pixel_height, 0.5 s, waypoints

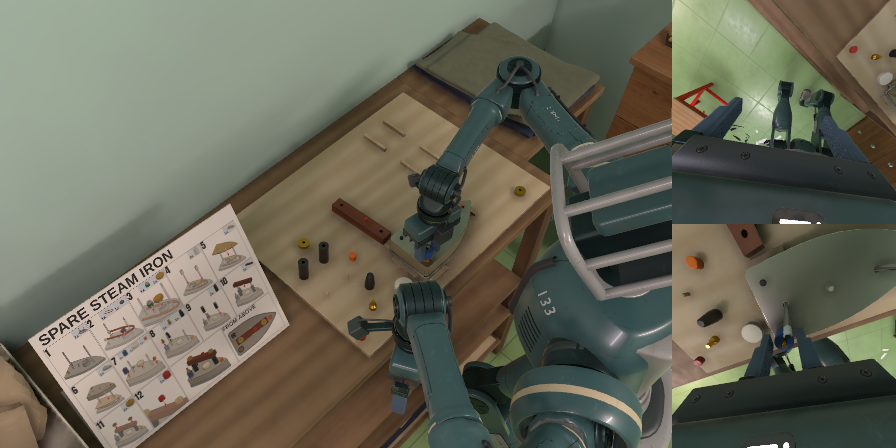R 192 1271 909, 0 100 0, 81 0 59, 32. L 117 1095 543, 0 100 0, 30 0 95, 110. Base. Camera 1361, 0 79 61, 100 0 0

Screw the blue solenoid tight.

R427249089500365500500 L407372266
